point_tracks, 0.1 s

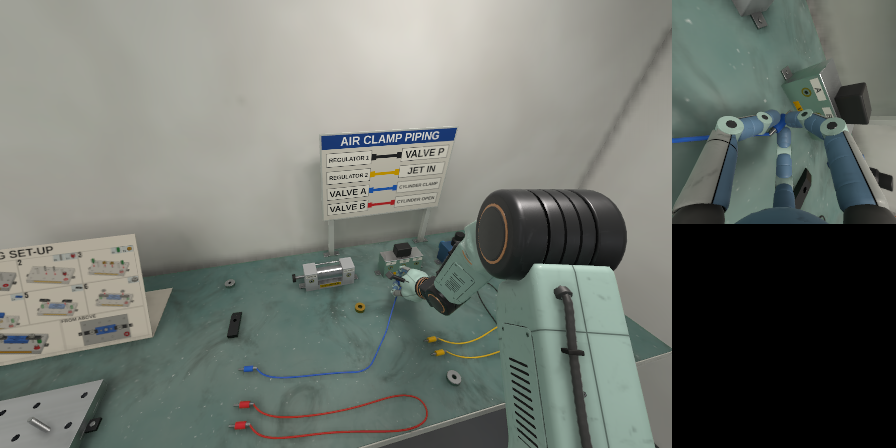R 210 189 837, -21 10 97, 76 -61 22, 10, tips 0 -14 146, 9 5 144, -14 8 147. Base. Head -13 33. Camera 1528, 0 -83 -55
0: (417.5, 285.2, 0.720)
1: (395.2, 283.2, 0.834)
2: (401.7, 277.1, 0.841)
3: (0.000, -0.014, 0.146)
4: (0.009, 0.005, 0.144)
5: (-0.014, 0.008, 0.147)
base: (0.000, 0.000, 0.000)
head: (-0.233, 0.584)

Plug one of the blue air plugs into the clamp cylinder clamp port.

0: (417.4, 285.2, 0.720)
1: (396.3, 282.1, 0.835)
2: (400.6, 278.1, 0.839)
3: (0.000, -0.011, 0.144)
5: (-0.010, 0.005, 0.145)
